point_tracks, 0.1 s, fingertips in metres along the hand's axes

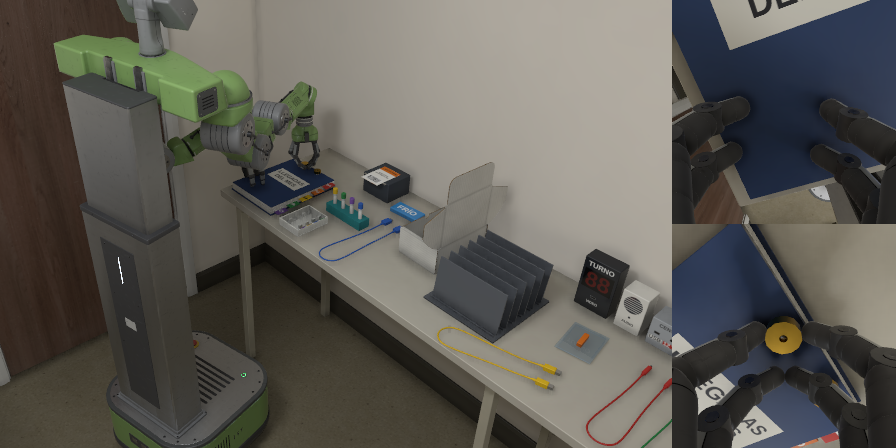R -109 -215 2406, 0 89 46, 98 -9 18, 23, tips 19 -19 146, 18 20 146, -18 8 146, -18 -7 147. L -280 -157 2315, 10 80 60, 39 52 -76, 48, tips 18 32 147, 18 -32 147, -18 -39 145, -18 29 145. Base. Camera 1198, 2 -83 -55
0: (303.7, 131.1, 2.350)
1: (298.5, 163.4, 2.402)
2: (310.4, 162.5, 2.410)
3 thumb: (0.019, -0.019, 0.146)
4 index: (0.018, 0.020, 0.146)
5 middle: (-0.018, 0.008, 0.146)
6 ring: (-0.018, -0.007, 0.147)
10: (247.4, 147.1, 2.244)
11: (256.5, 182.0, 2.289)
12: (250.7, 172.7, 2.341)
13 thumb: (0.018, 0.032, 0.147)
14 index: (0.018, -0.032, 0.147)
15 middle: (-0.018, -0.039, 0.145)
16 ring: (-0.018, 0.029, 0.145)
base: (0.000, 0.000, 0.000)

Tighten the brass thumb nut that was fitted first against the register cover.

0: (303.8, 131.3, 2.352)
1: (295.0, 163.9, 2.401)
2: (314.0, 162.5, 2.413)
3 thumb: (0.018, -0.036, 0.146)
4 index: (0.018, 0.035, 0.146)
5 middle: (-0.018, 0.029, 0.146)
6 ring: (-0.018, -0.029, 0.147)
10: (247.0, 151.0, 2.250)
11: (256.3, 185.9, 2.294)
12: (250.3, 176.4, 2.347)
15 middle: (-0.018, -0.060, 0.145)
16 ring: (-0.018, 0.064, 0.144)
